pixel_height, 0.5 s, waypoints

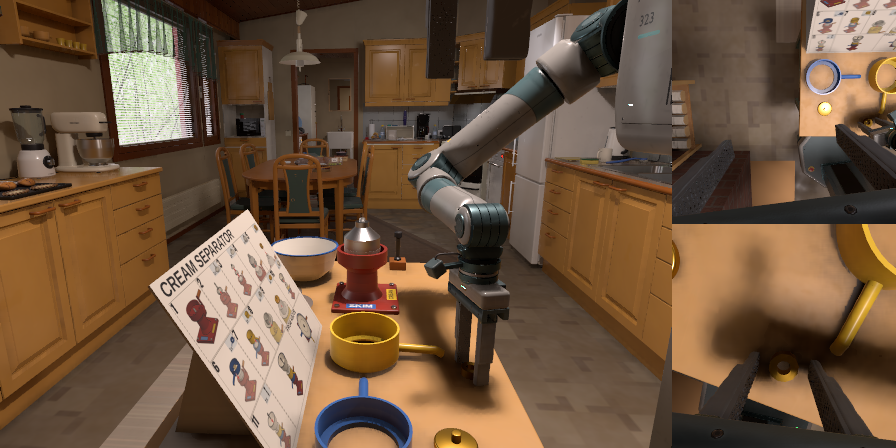R 236 433 694, 0 100 0, -17 0 99, 62. L 99 -45 352, 0 100 0, -6 0 100, 128. Base. Camera 449, 0 24 97, 100 1 0

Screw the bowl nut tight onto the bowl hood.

R470365016500501500439 L466054494500500500500 B499500500
